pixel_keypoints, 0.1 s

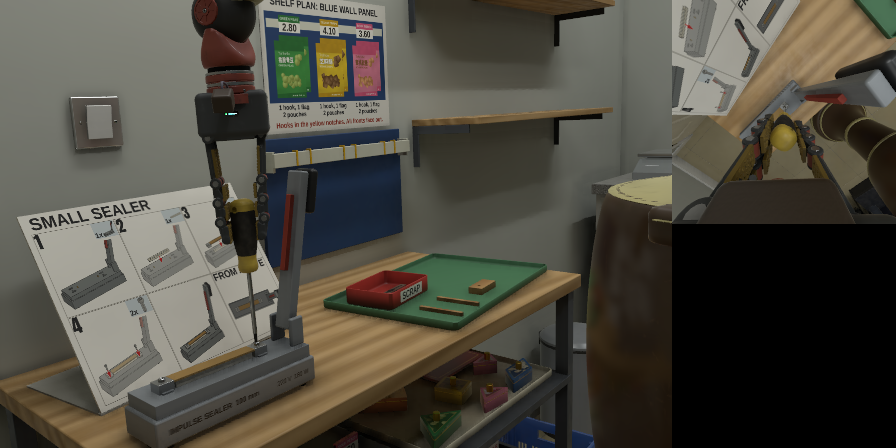R -126 2 857, 7 98 16, 100 -8 6, 32. Camera 380, -5 -98 -17

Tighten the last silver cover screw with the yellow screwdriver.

R401371500397502513422503488
